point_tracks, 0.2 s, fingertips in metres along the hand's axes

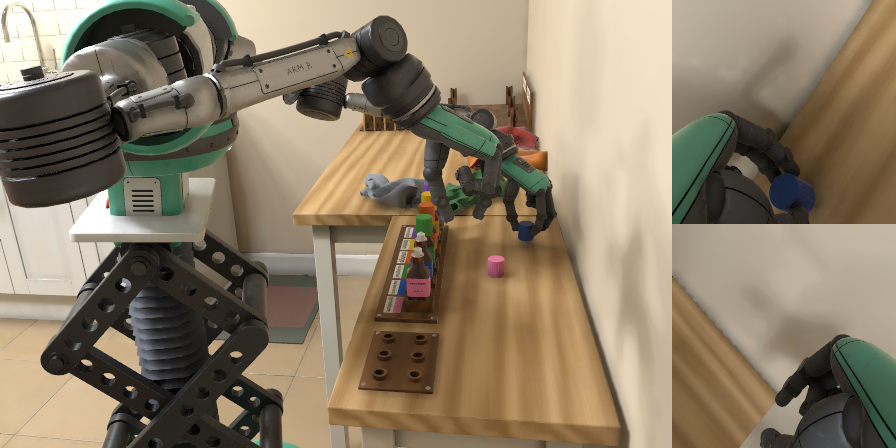R 151 -17 782, 7 93 36, 99 -10 7, 11, tips 15 29 124, 15 65 126, 6 44 74, -10 40 66, -21 39 60. L 372 5 1289, 6 93 36, -78 -18 60, 24, tips 15 -27 124, 24 -65 125, 6 -65 125, -10 -41 61, -21 -40 55. Camera 524, -7 -93 -35
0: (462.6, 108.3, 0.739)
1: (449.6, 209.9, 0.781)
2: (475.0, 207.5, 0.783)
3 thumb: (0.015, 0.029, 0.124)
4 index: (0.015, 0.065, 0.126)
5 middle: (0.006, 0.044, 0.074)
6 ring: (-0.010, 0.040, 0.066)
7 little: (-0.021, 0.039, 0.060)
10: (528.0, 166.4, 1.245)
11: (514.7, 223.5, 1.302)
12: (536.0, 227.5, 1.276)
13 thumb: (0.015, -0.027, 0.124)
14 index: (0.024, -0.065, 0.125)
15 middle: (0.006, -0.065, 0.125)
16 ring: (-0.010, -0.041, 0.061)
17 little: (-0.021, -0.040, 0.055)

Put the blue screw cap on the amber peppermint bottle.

0: (462.4, 108.1, 0.739)
1: (449.6, 209.8, 0.781)
2: (474.5, 207.4, 0.783)
4 index: (0.015, 0.065, 0.125)
10: (524.5, 148.9, 1.225)
11: (514.6, 208.4, 1.276)
12: (529.1, 210.6, 1.261)
13 thumb: (0.014, -0.032, 0.123)
14 index: (0.024, -0.064, 0.125)
15 middle: (0.006, -0.063, 0.124)
16 ring: (-0.010, -0.041, 0.060)
17 little: (-0.021, -0.040, 0.054)
